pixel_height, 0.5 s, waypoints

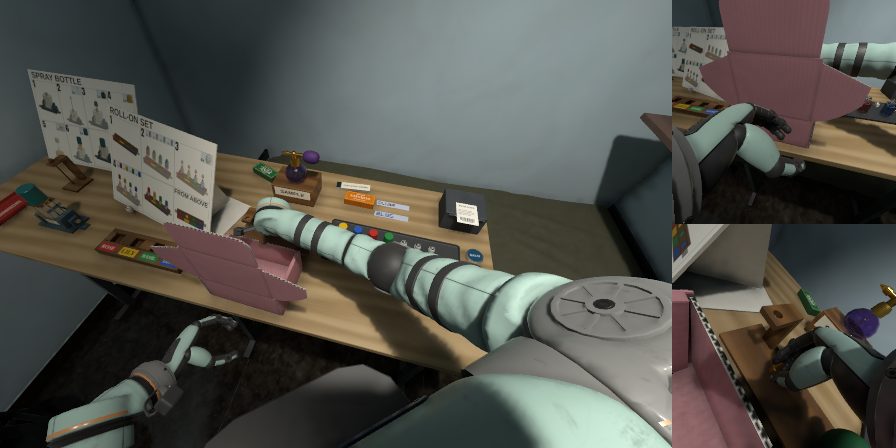R -188 623 477, -17 98 -3, -16 0 99, 5, tips 13 31 104, 20 50 105, 6 47 105. L -181 516 145, 68 69 24, 34 0 -94, 39, tips 12 -14 104, 20 -65 105, 5 -66 105. Base. Head -24 48. Camera 652, 2 77 63, 100 -2 0

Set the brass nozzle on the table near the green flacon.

R275216109499490509495t501509497i499494498m499495498 L231339136500500500501t500500500m500501500 E501500
